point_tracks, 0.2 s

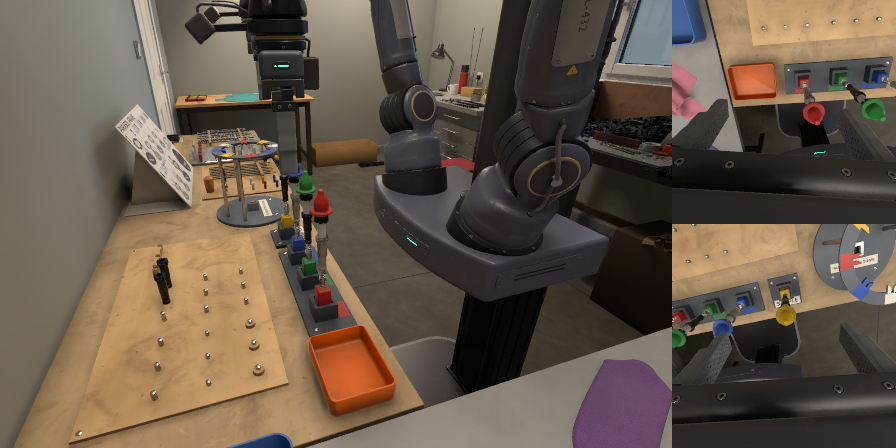R -158 -292 793, 1 89 45, -20 -44 88, 110. L -66 -97 483, 1 89 45, -16 -44 88, 110. Base. Camera 1230, 0 -89 -45
0: (256.7, 26.8, 0.739)
1: (263.1, 93.1, 0.736)
2: (261.9, 85.9, 0.850)
10: (278.4, 49.9, 0.429)
11: (283.5, 138.5, 0.540)
12: (287.6, 164.4, 0.425)
base: (0.000, 0.000, 0.000)

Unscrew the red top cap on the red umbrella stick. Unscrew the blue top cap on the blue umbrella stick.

0: (268.4, 38.6, 0.714)
1: (271.1, 107.3, 0.710)
2: (274.9, 97.9, 0.826)
10: (302.9, 61.2, 0.467)
11: (308.7, 141.5, 0.579)
12: (304.3, 166.9, 0.463)
